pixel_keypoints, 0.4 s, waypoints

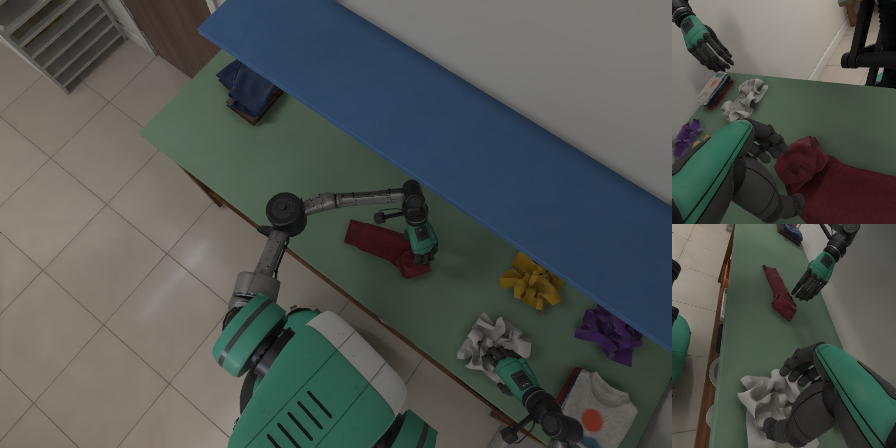R 411 386 1010, 0 28 96, -38 -89 26, 56, tips 15 12 124, 21 82 125, 4 82 125, -12 82 122, -28 84 109. L 225 75 1155, 0 27 96, -39 -89 25, 55, tips 15 -12 124, 21 -81 125, 4 -82 125, -13 -82 122, -28 -84 109. Base. Camera 1219, 0 -27 -96

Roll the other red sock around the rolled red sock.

R676725500662739501650700499t500499500i500500500m500500500r500500500l499500500 L584530498570524499581562497t500503500i500497500m500497500r500497500l500498500 B500500500
